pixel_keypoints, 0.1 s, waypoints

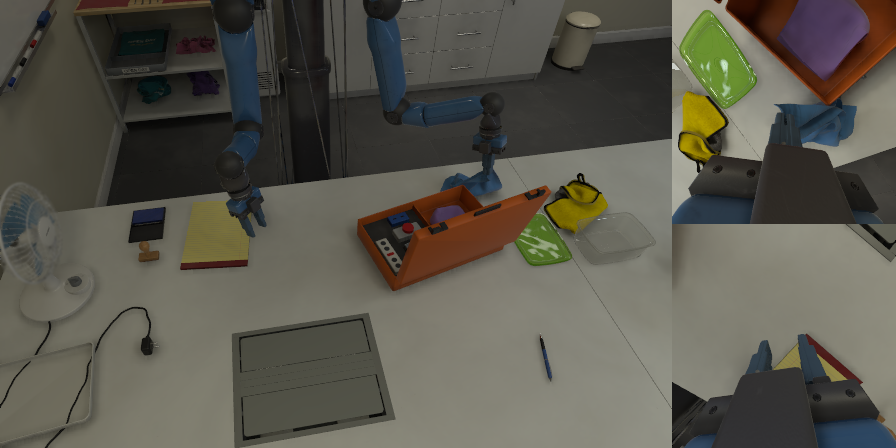R -238 11 1390, 22 76 61, -58 61 -55, 39. L 506 -179 1554, 11 84 52, -78 -25 57, 2. Base. Camera 1182, 0 -67 -74

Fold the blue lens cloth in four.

R406456500 L652353489651405481655405485 B500500500
